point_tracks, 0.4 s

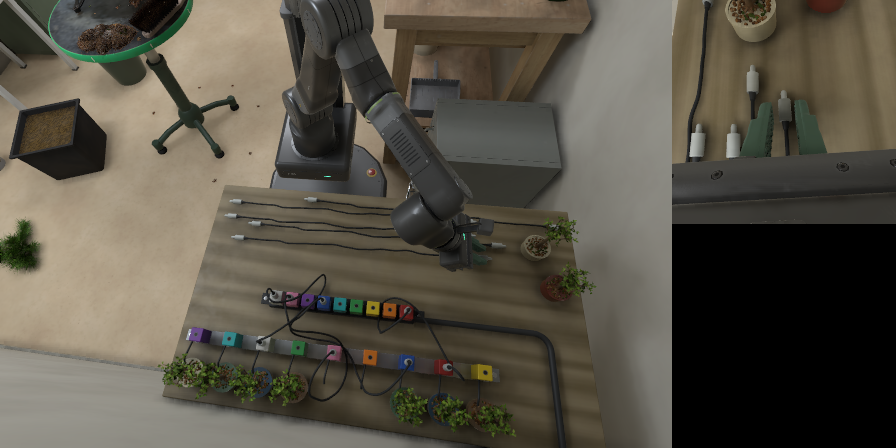R 311 67 733, 75 34 58, -11 91 -39, 20. Base. Camera 740, -7 -41 -91
0: (447.8, 236.3, 0.664)
1: (477.9, 245.1, 0.741)
2: (478.9, 262.5, 0.725)
base: (0.000, 0.000, 0.000)

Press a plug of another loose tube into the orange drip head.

0: (446.7, 238.4, 0.675)
1: (476.9, 251.2, 0.748)
2: (477.4, 259.8, 0.740)
